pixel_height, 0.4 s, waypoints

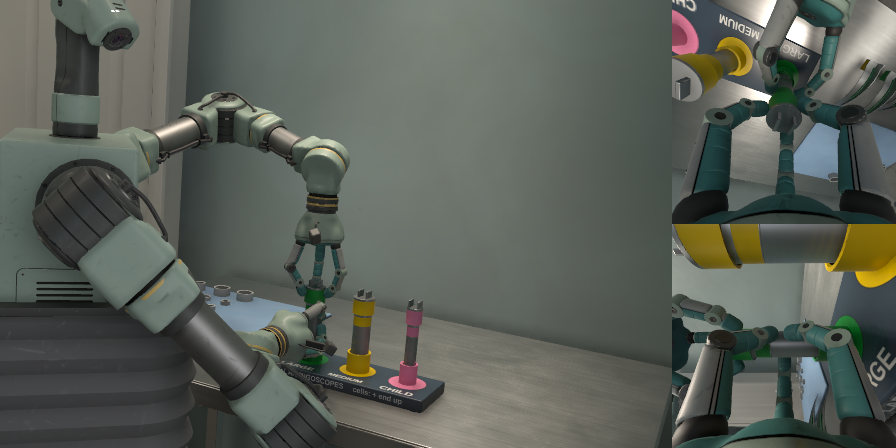R -3 420 1440, 46 0 89, -45 86 23, 25, tips 0 -16 142, 13 1 141, -27 17 147. L -10 358 1455, 0 100 -1, -91 -1 -42, 35, tips 0 25 146, 19 -17 145, -24 -9 146. Base. Camera 520, 1 16 99, 100 -8 0

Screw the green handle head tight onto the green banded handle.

R316322100500499500485t498505498i483511494m537478475 L314287164500551500504t500503500i503500500m497499501 B500500500
